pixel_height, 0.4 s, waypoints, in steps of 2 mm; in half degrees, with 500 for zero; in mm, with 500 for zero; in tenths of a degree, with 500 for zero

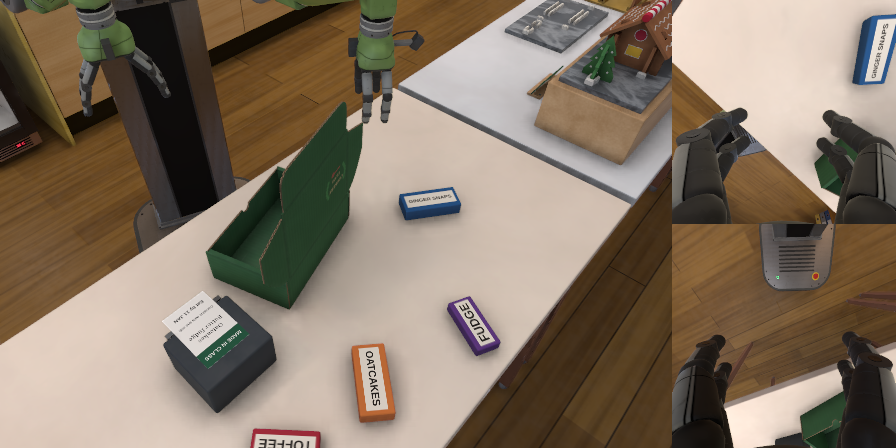R -415 577 865, 0 100 0, 92 0 40, 126, tips 18 -74 147, 18 74 147, -18 74 147, -18 -74 147. L 67 604 880, -1 100 0, 11 0 -99, 84, tips 18 51 147, 18 -49 147, -18 -49 147, -18 49 147. Base. Camera 1570, -1 74 67, 100 1 0

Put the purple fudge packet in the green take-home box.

R125094496 L396104481500469498505t500502500i500497500m500497500r500503500
